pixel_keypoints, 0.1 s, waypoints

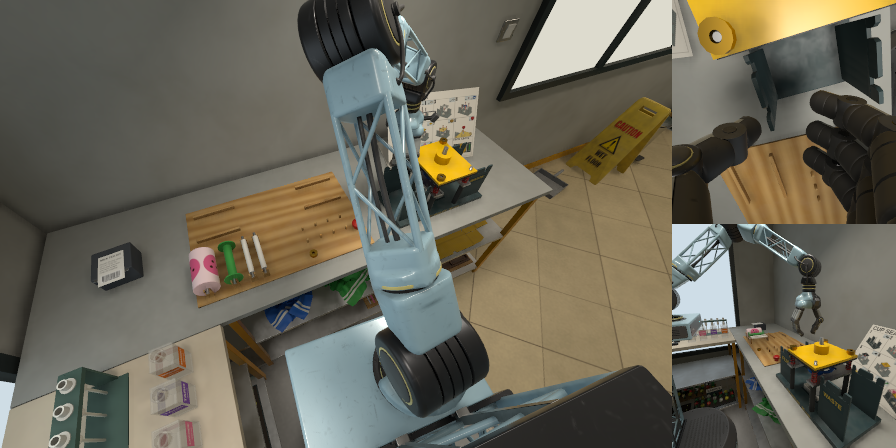R 223 -245 993, 0 60 80, 9 80 -60, 42, tips 0 -34 176, 30 32 178, 0 31 178, -30 32 178. Base. Head -19 53. Camera 889, 0 -60 -80

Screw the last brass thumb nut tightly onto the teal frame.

R563358497555396494560410501t500500500i500500500m500500500r500500500 B500500500
